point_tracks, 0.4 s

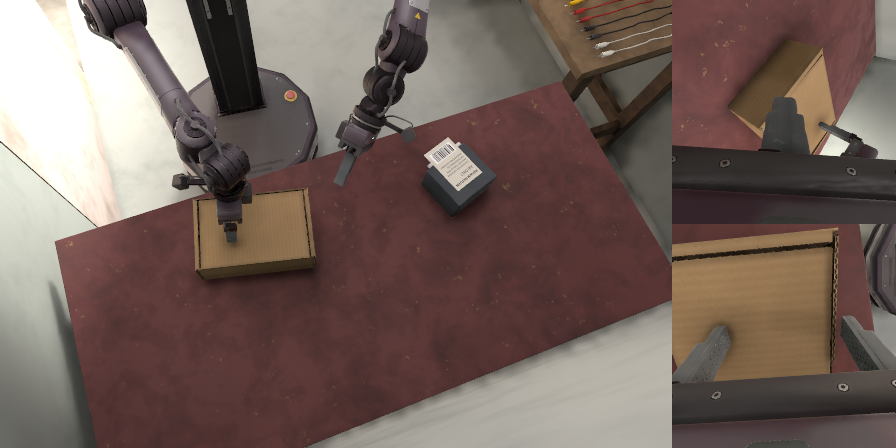R -225 -22 1135, -15 38 91, -13 -92 36, 103. L 10 -94 1114, -39 83 39, -30 28 -91, 0. Base. Camera 1975, 3 -35 -94
0: (227.1, 187.6, 1.025)
1: (230.8, 239.3, 1.113)
2: (227.5, 186.6, 1.157)
10: (363.7, 125.8, 1.067)
11: (338.6, 178.8, 1.105)
12: (341.4, 176.8, 1.123)
base: (0.000, 0.000, 0.000)

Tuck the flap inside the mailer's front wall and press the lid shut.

0: (224.7, 179.7, 1.013)
1: (228.2, 235.7, 1.093)
2: (226.0, 183.8, 1.145)
10: (363.7, 126.4, 1.068)
11: (338.6, 179.4, 1.105)
12: (341.4, 177.4, 1.123)
